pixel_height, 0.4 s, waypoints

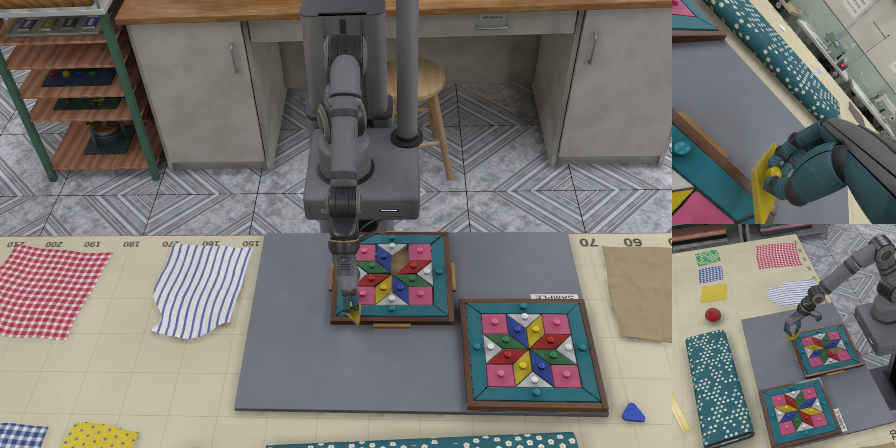R -48 1189 950, 0 100 0, -7 0 -100, 8, tips 13 28 104, 21 48 105, 5 49 105. Base. Camera 1270, -5 71 70, 100 7 0

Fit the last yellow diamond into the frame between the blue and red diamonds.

R376272080501534500492t501504500i499499500m500499500 B500500500
